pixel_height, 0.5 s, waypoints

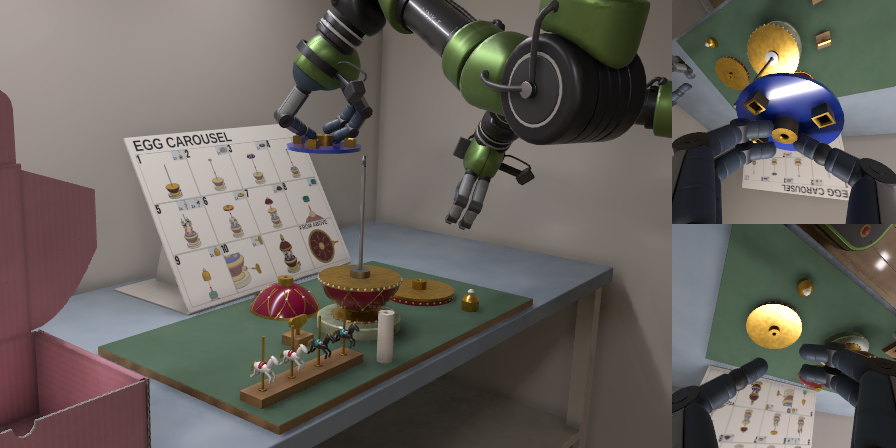R 198 279 1258, -34 94 3, -8 0 -100, 30, tips 0 -24 130, 12 23 131, -12 23 131. L -16 131 1103, -4 90 43, -91 14 -40, 16, tips 0 17 130, 12 -18 131, -12 -14 130. Base. Camera 422, 1 22 98, 100 -3 0

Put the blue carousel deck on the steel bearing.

R453222144500500500499t500500500i500500500m500500500 L362138291500492499496t500498499i500503499m500499500 B500500500
